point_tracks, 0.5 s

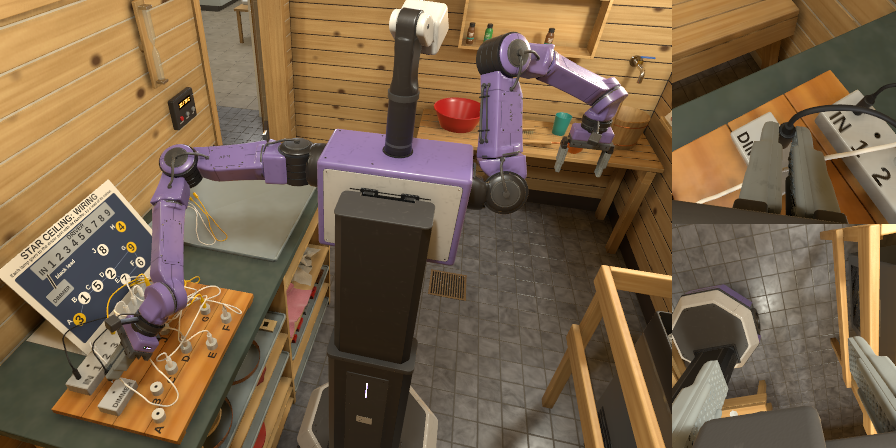R 670 -153 1272, -1 79 62, 97 15 -19, 94. L -500 329 1032, -60 80 8, -59 -50 64, 10. Base. Camera 1023, 1 -79 -62
0: (592.4, 127.9, 1.198)
1: (555.3, 164.9, 1.283)
2: (599.3, 170.3, 1.262)
10: (142.5, 327.9, 1.023)
11: (110.5, 364.9, 1.042)
12: (114.3, 374.4, 1.023)
base: (0.000, 0.000, 0.000)

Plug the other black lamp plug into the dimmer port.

0: (592.4, 128.0, 1.198)
1: (555.3, 164.9, 1.283)
2: (599.4, 170.3, 1.262)
10: (143.0, 337.3, 1.038)
11: (112.0, 375.1, 1.054)
12: (114.5, 381.4, 1.042)
